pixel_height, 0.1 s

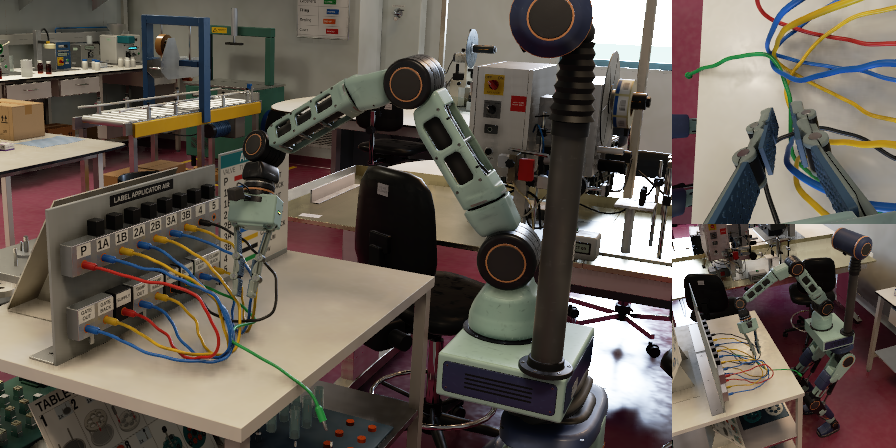R -160 550 1569, -9 89 -44, -98 0 20, 17. Base. Camera 678, 1 26 97, 100 -3 0

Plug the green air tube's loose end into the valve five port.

R241296108495506502500
